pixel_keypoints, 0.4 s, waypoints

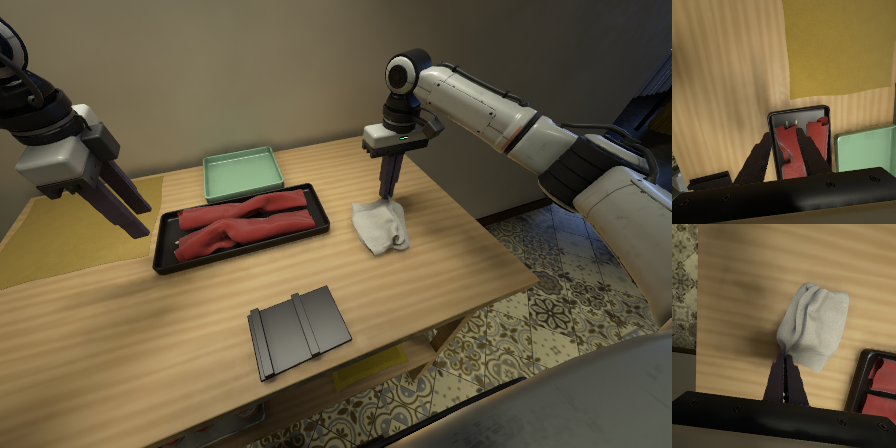R 121 -77 622, -1 70 72, -93 25 -25, 3. L -334 -9 438, 1 61 79, -36 -74 58, 45. Base. Head -20 46. Camera 435, 0 -70 -72

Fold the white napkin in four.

R564365435557438443551440445 L249406500 B500500500
